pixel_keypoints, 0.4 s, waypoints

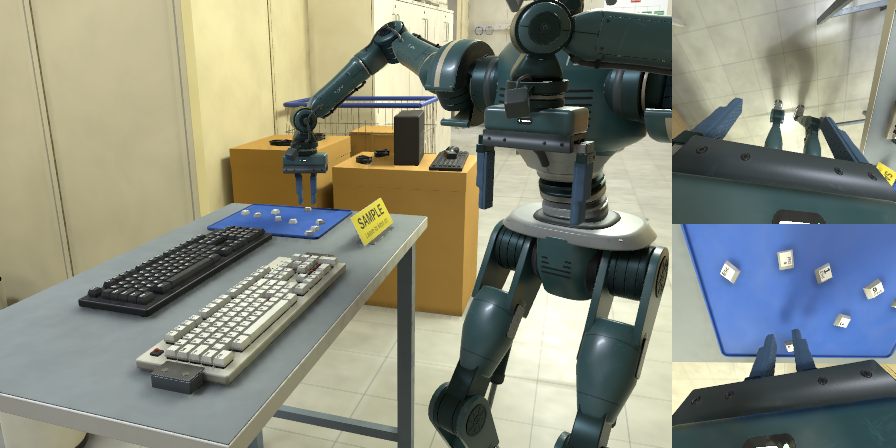R -76 -65 1596, 3 96 27, -99 0 13, 23. L 239 -22 747, 3 96 28, -72 -17 67, 110. Base. Camera 419, -3 -96 -28

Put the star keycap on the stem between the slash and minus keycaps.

R468395520478462520462462519 L697325500 B500500500
